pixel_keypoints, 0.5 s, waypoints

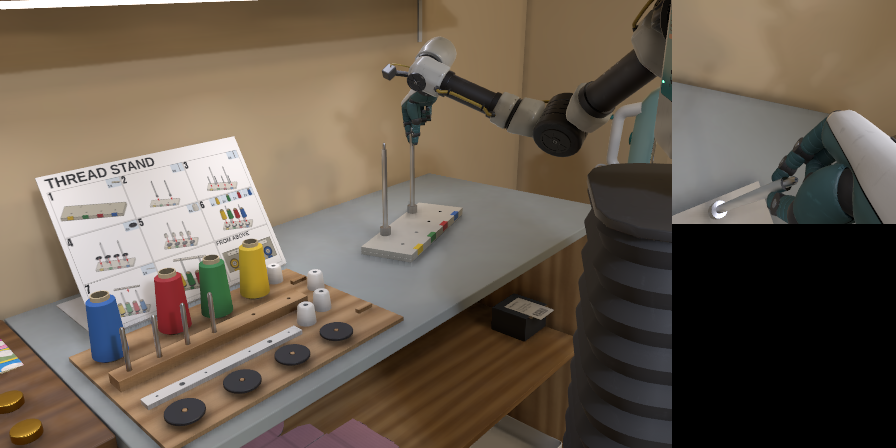R 186 -208 1468, 3 94 33, -22 -32 92, 0, tips 13 36 124, 17 57 126, 7 44 64, -10 41 57, -22 41 51. Base. Camera 523, -5 -94 -34

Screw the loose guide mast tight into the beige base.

R574296498572372499576370497t501503499i500497499m500500499r500501499l500500500 B500500500
